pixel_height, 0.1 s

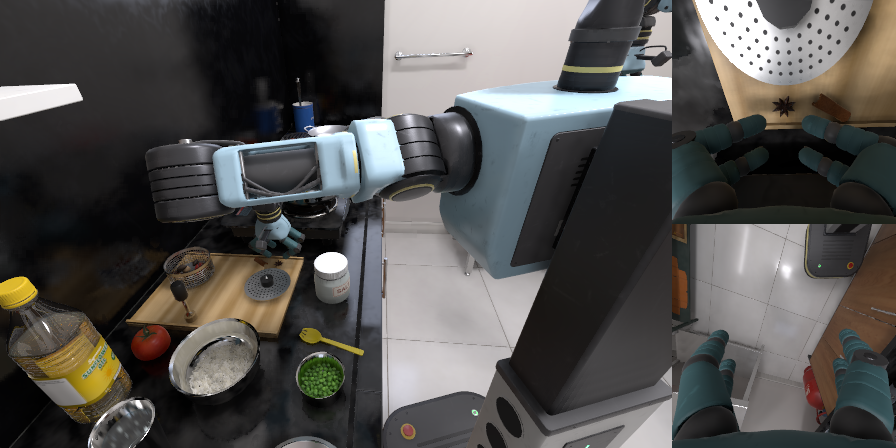R 649 198 791, 0 100 0, -98 0 -22, 112, tips 19 -66 131, 19 66 131, -19 66 131, -19 -66 131. L -176 508 658, 2 99 14, -99 0 17, 30, tips 19 23 109, 19 -23 109, -19 -23 109, -19 23 109. Base. Camera 535, -3 54 84, 100 5 0

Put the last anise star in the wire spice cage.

R603107337 L280256017500500500503t500502500i500498500m500498500r500502500 B500500500
